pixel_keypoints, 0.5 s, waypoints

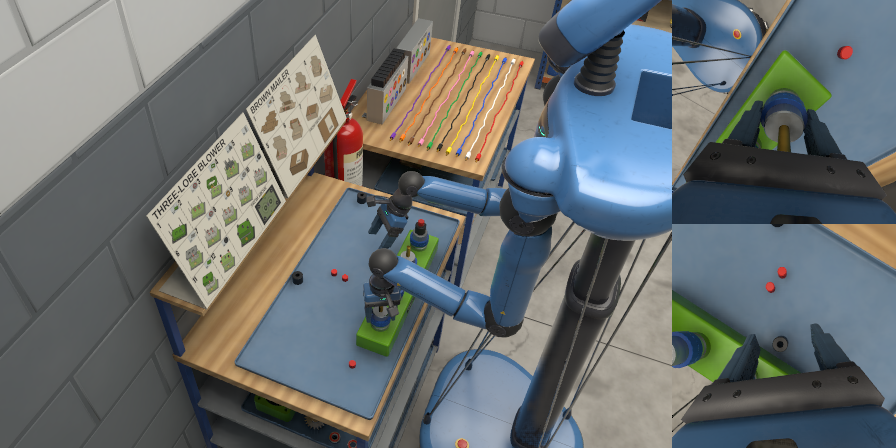R 129 48 1951, -39 73 56, -30 -68 67, 72. L 124 255 1778, 2 70 72, -100 8 -5, 58. Base. Camera 1557, -2 -70 -71

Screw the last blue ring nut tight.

R558479500 L545594500536622513550648487 B500500500
